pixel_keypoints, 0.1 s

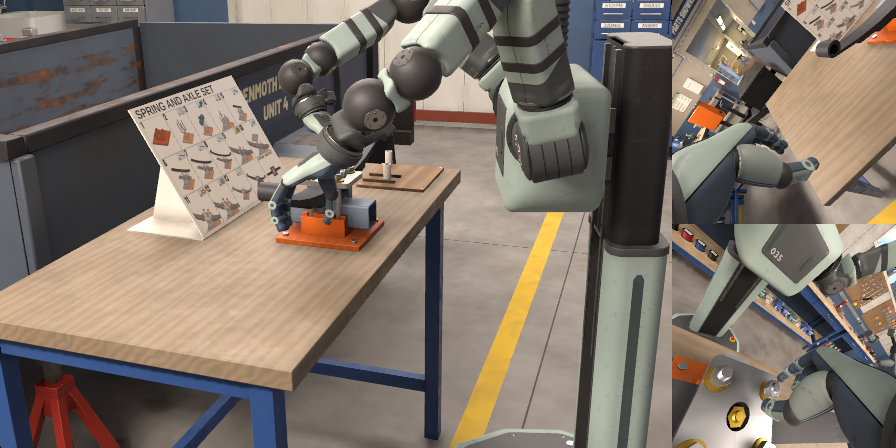R 1 -105 1594, 5 95 31, 63 21 -74, 16, tips 13 19 104, 13 60 105, 5 36 61, -8 34 55. L -37 -2 1164, 3 94 34, 94 9 -33, 40, tips 37 -22 103, 17 -75 105, 6 -75 107, -11 -74 102. Base. Camera 1388, -3 -94 -34

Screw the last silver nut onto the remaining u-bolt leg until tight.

R496332500493421497506422505t500500500i500500500m500500501r500500500 L469375500491499500455494499t500500500i500501500m500501500r500499500 B500500500
